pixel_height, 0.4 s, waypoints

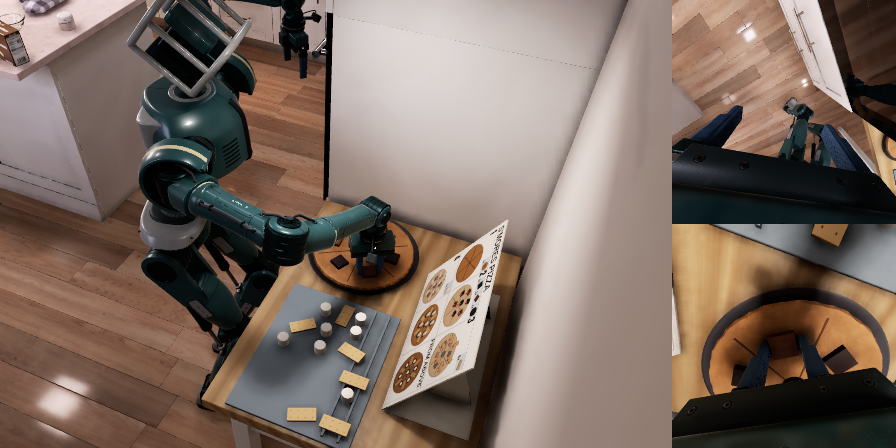R 121 1145 1003, 0 100 0, -99 0 -14, 41. L -101 912 1639, 1 100 0, 45 0 -89, 110. Base. Camera 1176, 2 70 71, 100 -3 0

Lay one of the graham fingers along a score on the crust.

R368266040500500500500 L294064264 B500500500
